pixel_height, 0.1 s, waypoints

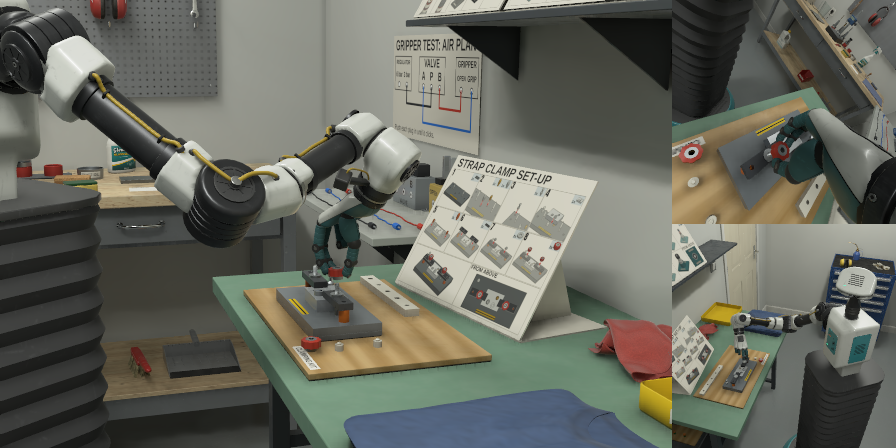R 5 362 1459, 0 100 0, -74 0 67, 23, tips 15 28 124, 24 67 125, 6 67 125, -11 43 56, -22 42 51. Base. Camera 481, 0 19 98, 100 0 0

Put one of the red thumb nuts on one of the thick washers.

R337273108500500500486t501513496i499493498m500494497r500500500l501499500 B500500500
